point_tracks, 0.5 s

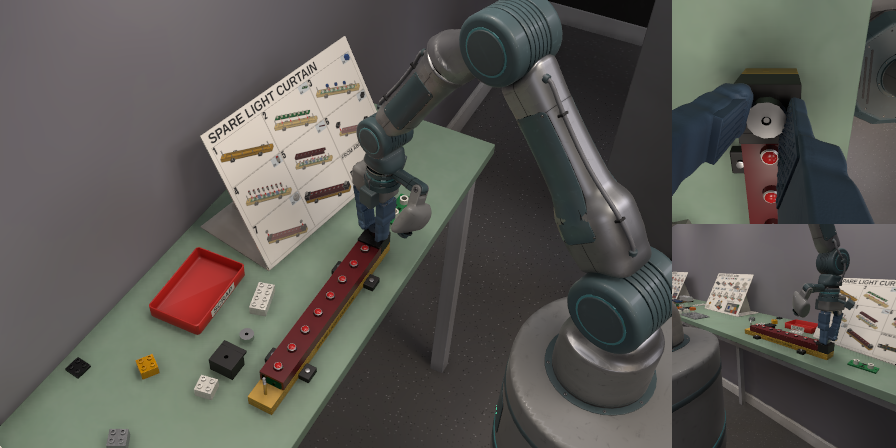R 86 15 1682, 0 71 71, 69 51 -51, 24. Base. Camera 1276, 0 -70 -71
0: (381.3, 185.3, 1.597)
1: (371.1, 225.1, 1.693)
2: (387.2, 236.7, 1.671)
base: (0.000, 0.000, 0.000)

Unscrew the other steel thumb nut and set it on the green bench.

0: (382.1, 181.1, 1.605)
1: (375.3, 227.7, 1.689)
2: (385.2, 225.5, 1.692)
